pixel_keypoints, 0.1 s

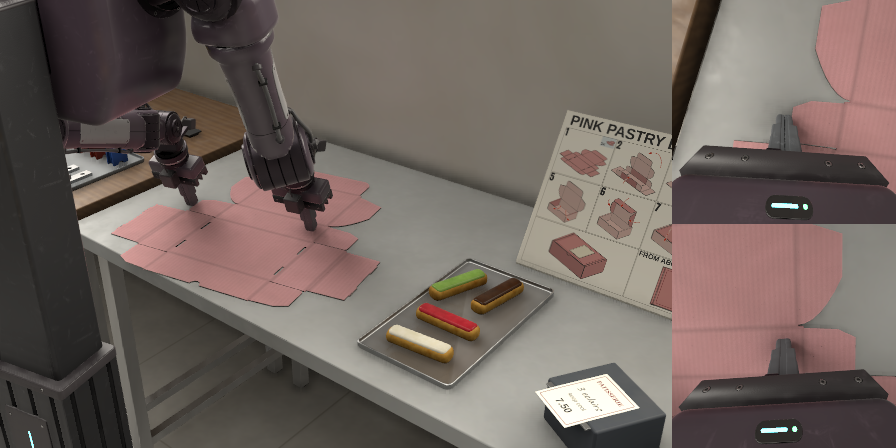R -52 0 1714, 17 67 72, 90 19 -39, 0. L -318 -55 1833, 16 67 72, 90 19 -38, 0. Base. Camera 836, -2 -88 -48

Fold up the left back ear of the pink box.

R467438500474499500482502500 L344403500366464499355461500 B500500500
